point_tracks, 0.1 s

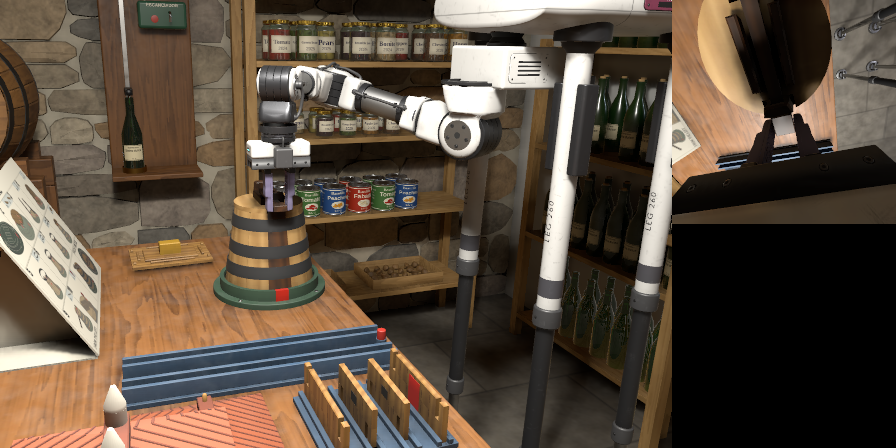R -109 -38 1163, -2 96 29, 94 -8 33, 27. Base. Camera 502, 2 -96 -29
0: (277.3, 140.4, 1.128)
1: (265.9, 203.9, 1.155)
2: (289.9, 202.2, 1.170)
base: (0.000, 0.000, 0.000)

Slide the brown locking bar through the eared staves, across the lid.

0: (277.4, 140.3, 1.128)
1: (263.9, 204.0, 1.153)
2: (292.1, 202.0, 1.171)
